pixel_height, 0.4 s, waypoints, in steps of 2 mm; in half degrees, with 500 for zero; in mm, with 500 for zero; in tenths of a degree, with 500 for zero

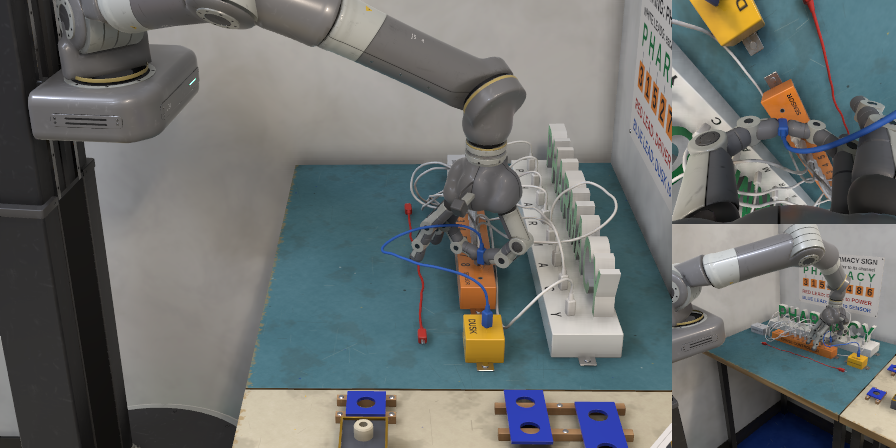R 200 786 1481, 0 100 9, -84 -5 54, 6, tips 0 -17 158, 30 95 176, 0 12 159, -30 95 176. Base. Camera 1660, -1 44 90, 100 3 0

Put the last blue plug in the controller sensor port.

R478262433495500505494t500516490i500500500m500475483r500501500 B500500500
